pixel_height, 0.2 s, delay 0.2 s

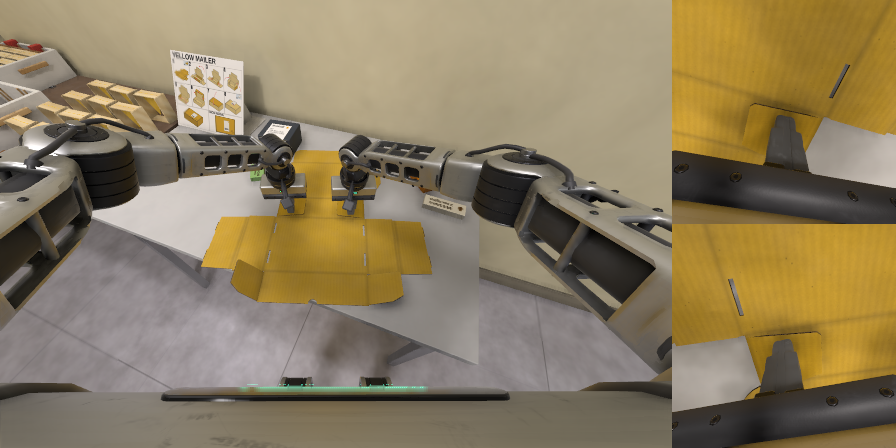R 43 518 424, -1 100 7, -100 0 -4, 0. L -134 518 430, 0 100 7, -100 0 -4, 0. Base. Head 0 54. Camera 540, 0 81 58, 100 0 0

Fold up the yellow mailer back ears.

R356195081 L281193082 B500500500
